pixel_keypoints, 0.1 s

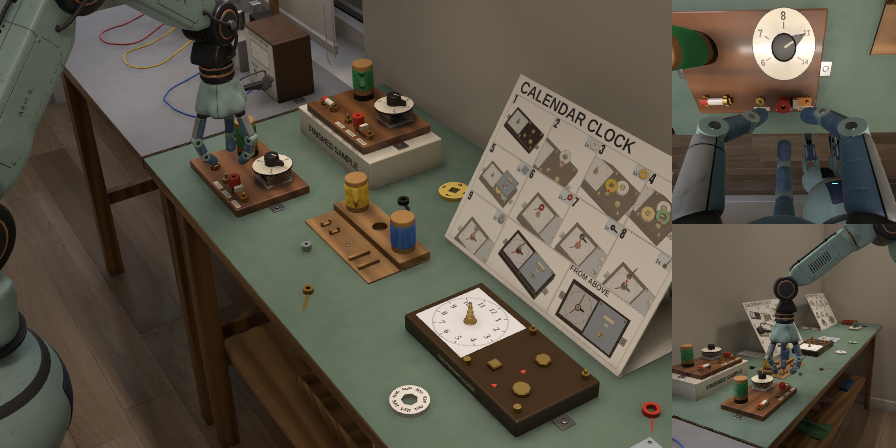R -193 -128 1789, 6 83 56, -2 56 -83, 43, tips 0 -29 147, 26 15 147, -26 15 147. Camera 979, -6 -83 -56

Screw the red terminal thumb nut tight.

R374275479385356479381380481t500500500i500500500m500499500
